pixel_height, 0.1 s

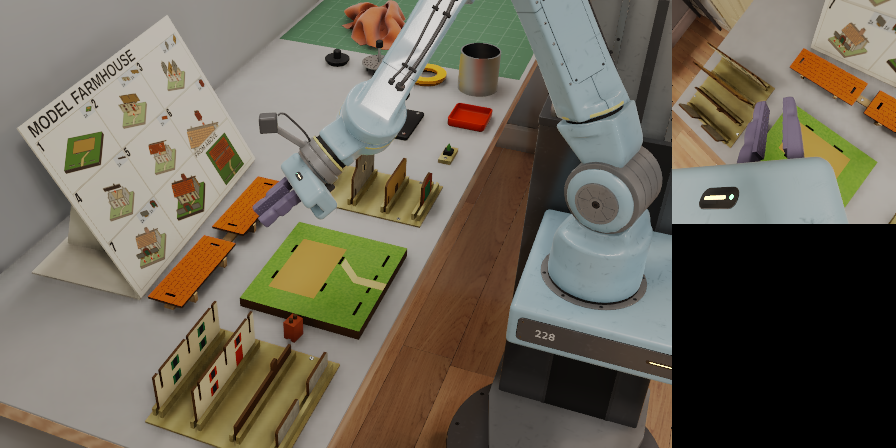R -101 677 980, -76 57 -30, -37 -1 93, 17. Base. Camera 838, 0 58 81, 100 0 0

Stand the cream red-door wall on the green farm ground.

R255227150500481500500 B500500500
